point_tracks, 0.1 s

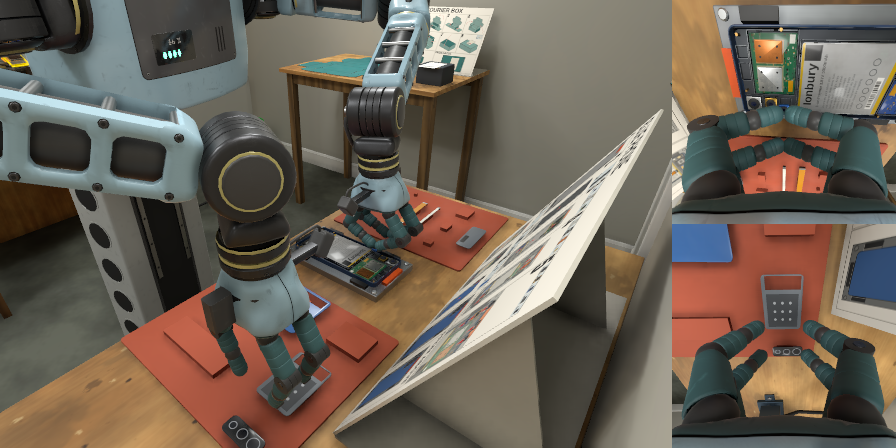R -66 145 424, 1 86 51, 75 33 -57, 39, tips 19 -28 131, 19 27 131, -19 27 131, -19 -28 131. L 76 38 680, 9 86 50, -77 -25 59, 0, tips 19 8 109, 19 -8 109, -19 -7 108, -19 6 108. Base. Camera 405, -2 -86 -51
0: (257.1, 272.1, 0.362)
1: (251.5, 352.0, 0.441)
2: (290.2, 382.4, 0.407)
3: (0.019, -0.028, 0.131)
4: (0.019, 0.027, 0.131)
5: (-0.019, 0.027, 0.131)
6: (-0.019, -0.028, 0.131)
10: (378.7, 178.6, 0.621)
11: (376.7, 244.5, 0.686)
12: (386.9, 248.0, 0.674)
13: (0.019, 0.008, 0.109)
14: (0.019, -0.008, 0.109)
15: (-0.019, -0.007, 0.108)
16: (-0.019, 0.006, 0.108)
base: (0.000, 0.000, 0.000)

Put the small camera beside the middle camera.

0: (257.2, 271.9, 0.362)
1: (251.7, 352.0, 0.441)
2: (290.1, 382.2, 0.407)
4: (0.019, 0.028, 0.131)
5: (-0.019, 0.028, 0.131)
10: (378.3, 180.6, 0.623)
11: (376.4, 246.0, 0.689)
12: (386.5, 249.6, 0.677)
13: (0.019, 0.006, 0.108)
14: (0.019, -0.004, 0.107)
15: (-0.019, -0.004, 0.107)
16: (-0.019, 0.005, 0.107)
